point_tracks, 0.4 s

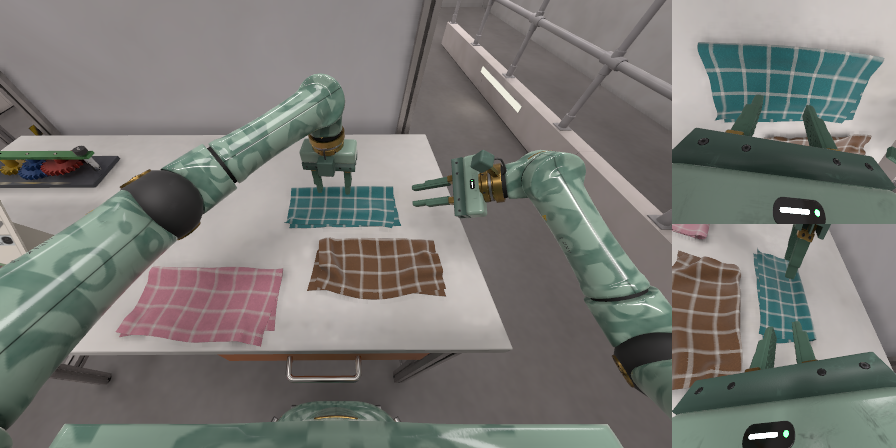R 179 -62 531, -78 8 62, 0 -99 12, 24. L -5 -87 587, 9 58 81, 98 8 -16, 56. Base. Head 0 52. Camera 1331, 0 -62 -79
0: (482.1, 184.6, 0.456)
1: (418.5, 204.4, 0.528)
2: (417.7, 184.5, 0.534)
10: (327.0, 144.4, 0.490)
11: (348.7, 187.4, 0.581)
12: (317.2, 185.7, 0.593)
base: (0.000, 0.000, 0.000)
head: (0.001, 0.906)

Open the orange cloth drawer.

0: (482.2, 184.6, 0.456)
1: (418.6, 204.4, 0.528)
2: (417.7, 184.5, 0.534)
10: (341.3, 145.4, 0.504)
11: (356.4, 188.1, 0.598)
12: (325.0, 188.4, 0.599)
